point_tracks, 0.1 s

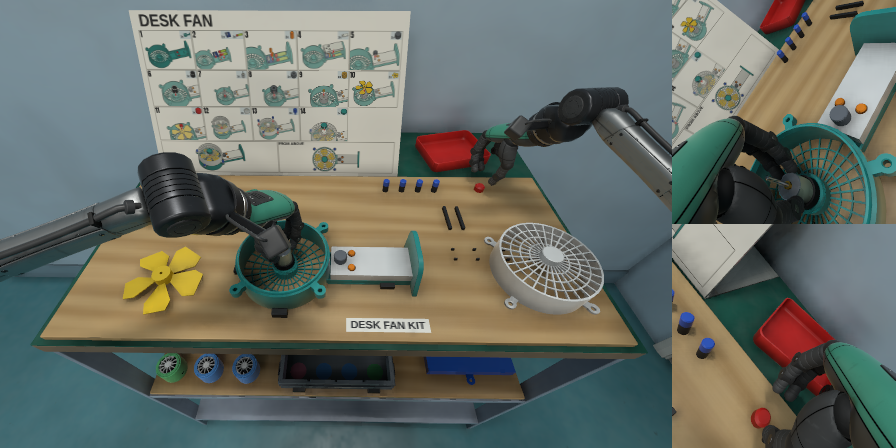R 318 -109 640, 0 66 75, -32 -71 63, 32, tips 15 24 125, 24 70 125, 6 71 125, -10 40 66, -21 39 59. L -88 39 489, -1 66 75, -51 65 -57, 20, tips 15 -29 124, 24 -64 125, 6 -64 126, -10 -42 56, -22 -42 51. Base. Head 0 40. Camera 469, 0 -66 -75
0: (509.7, 119.3, 0.550)
1: (493.0, 178.9, 0.623)
2: (477.5, 164.3, 0.656)
3: (0.015, 0.024, 0.125)
4: (0.024, 0.070, 0.125)
5: (0.006, 0.071, 0.125)
6: (-0.010, 0.040, 0.066)
7: (-0.021, 0.039, 0.059)
10: (268.6, 193.0, 0.398)
11: (272.7, 255.8, 0.477)
12: (287.9, 238.8, 0.500)
13: (0.015, -0.029, 0.124)
14: (0.024, -0.064, 0.125)
15: (0.006, -0.064, 0.126)
16: (-0.010, -0.042, 0.056)
17: (-0.022, -0.042, 0.051)
base: (0.000, 0.000, 0.000)
head: (0.003, 0.698)

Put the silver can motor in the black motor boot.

0: (509.7, 119.3, 0.550)
1: (493.1, 178.9, 0.623)
2: (477.6, 164.3, 0.656)
5: (0.006, 0.071, 0.126)
10: (270.1, 199.6, 0.408)
11: (276.8, 256.9, 0.491)
12: (286.1, 246.3, 0.505)
13: (0.015, -0.041, 0.121)
14: (0.023, -0.059, 0.124)
15: (0.006, -0.056, 0.123)
16: (-0.011, -0.043, 0.055)
